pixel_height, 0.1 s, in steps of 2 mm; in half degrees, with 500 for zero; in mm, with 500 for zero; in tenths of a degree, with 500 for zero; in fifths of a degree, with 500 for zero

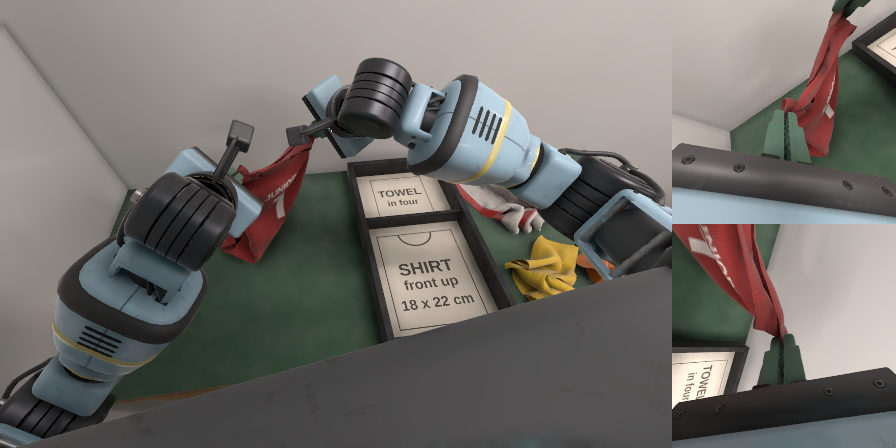R -34 335 479, -40 65 65, -56 -73 39, 4. L -161 332 351, -10 53 84, 71 64 -31, 3. Base. Head -15 52. Camera 1399, 0 79 61, 100 0 0

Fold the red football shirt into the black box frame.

R318116544500509508497 L220160545503508509502
